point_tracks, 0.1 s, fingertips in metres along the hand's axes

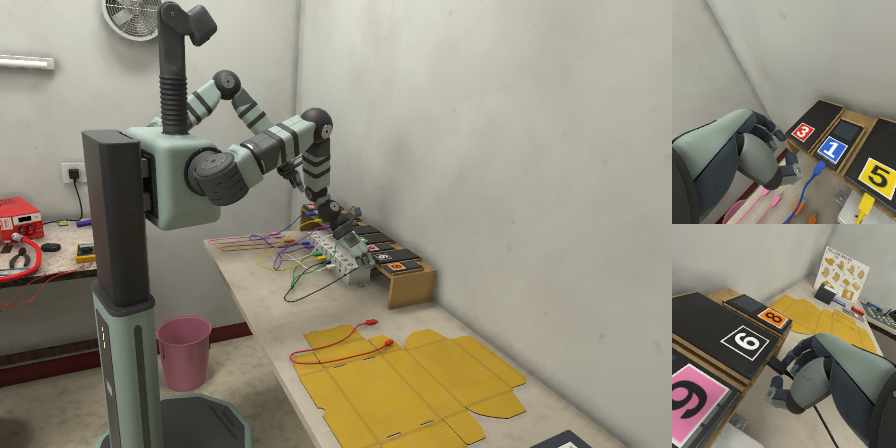R 95 127 1320, 34 80 50, 46 33 -83, 10, tips 14 23 90, 15 55 91, 5 37 62, -8 34 56. L -123 -124 1657, 43 83 36, 12 34 -93, 11, tips 14 -23 90, 15 -56 92, 5 -36 62, -8 -34 55. Base. Camera 647, 8 -94 -33
0: (353.9, 233.9, 1.260)
1: (364.1, 263.1, 1.332)
2: (369.2, 267.2, 1.308)
3 thumb: (0.014, 0.023, 0.090)
4 index: (0.015, 0.055, 0.091)
5 middle: (0.005, 0.037, 0.062)
6 ring: (-0.008, 0.034, 0.056)
10: (287.7, 162.0, 1.614)
11: (302.6, 191.2, 1.642)
12: (302.3, 189.0, 1.671)
13 thumb: (0.014, -0.023, 0.090)
14 index: (0.015, -0.056, 0.092)
15 middle: (0.005, -0.036, 0.062)
16 ring: (-0.008, -0.034, 0.055)
base: (0.000, 0.000, 0.000)

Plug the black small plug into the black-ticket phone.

0: (353.9, 233.8, 1.260)
1: (364.5, 263.4, 1.330)
2: (368.9, 266.8, 1.309)
3 thumb: (0.014, 0.027, 0.090)
4 index: (0.015, 0.050, 0.091)
15 middle: (0.005, -0.037, 0.063)
